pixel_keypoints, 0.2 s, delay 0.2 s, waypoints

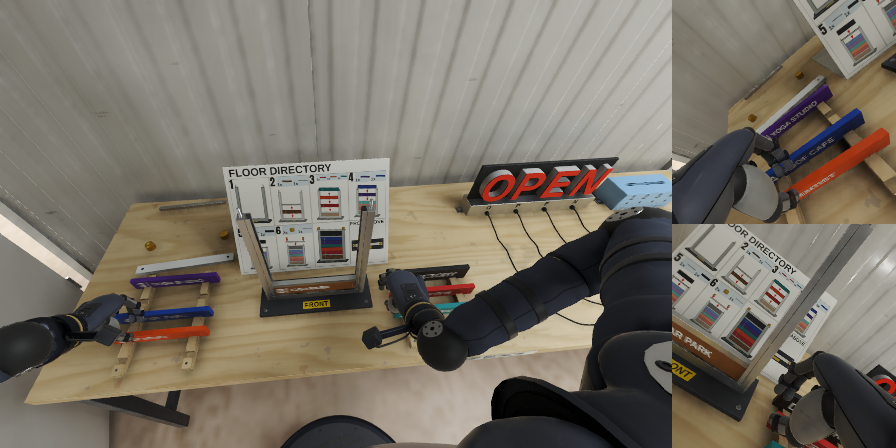R 117 162 643, -10 38 92, -9 -92 37, 21, tips 15 29 124, 24 65 125, 7 65 125, -10 40 65, -21 39 59. L -446 225 614, 0 66 76, 9 75 -65, 22, tips 15 -28 125, 24 -65 125, 6 -66 125, -10 -40 66, -21 -39 59. Base. Head -17 49. Camera 698, 0 -66 -76

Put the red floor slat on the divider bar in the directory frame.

R625543548608590520602562534t500499500i500500500m500500500r500500500l500500501 L261615499292668496300636503t500500500i500500500m500500500r500500500l501500500 B500500500
